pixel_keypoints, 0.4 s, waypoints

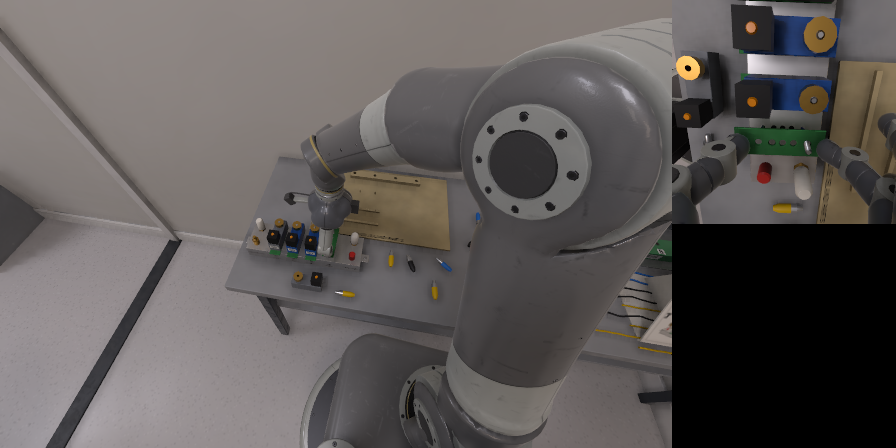R -13 31 743, 0 57 82, 19 -81 56, 63, tips 0 -45 176, 30 94 176, 0 42 178, -30 108 171. Camera 731, 0 -56 -83

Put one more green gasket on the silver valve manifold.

R493486537492541538496509526t500510499m500484497r500500500
